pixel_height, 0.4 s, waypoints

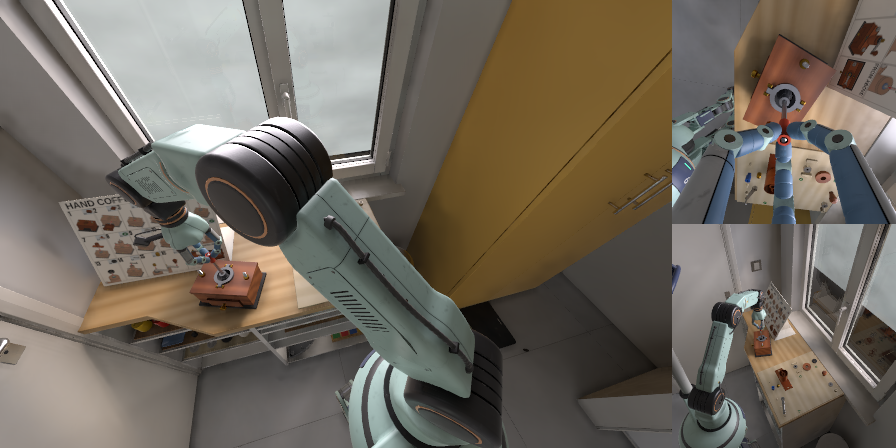R -348 516 330, 5 100 0, 10 -1 100, 8, tips 0 -12 146, 11 6 146, -11 6 146. Base. Camera 733, 0 76 65, 100 0 0

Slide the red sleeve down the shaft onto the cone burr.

R215264163500500500492t500510495i489493494m512492492 B500500500
